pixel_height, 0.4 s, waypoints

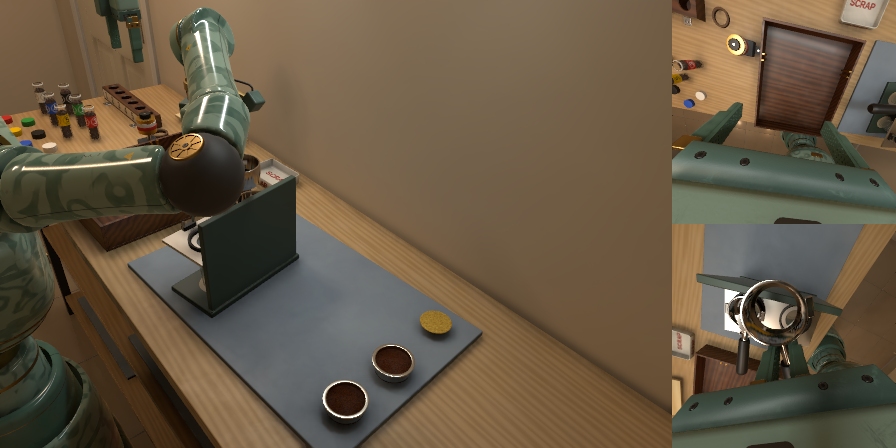R -186 429 788, 0 100 1, -22 1 -98, 13. L -452 357 1183, -1 100 0, 65 1 -76, 110. Base. Camera 694, 2 56 83, 100 -4 0

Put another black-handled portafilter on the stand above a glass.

R190165256500534501487 L125048337 B500500500
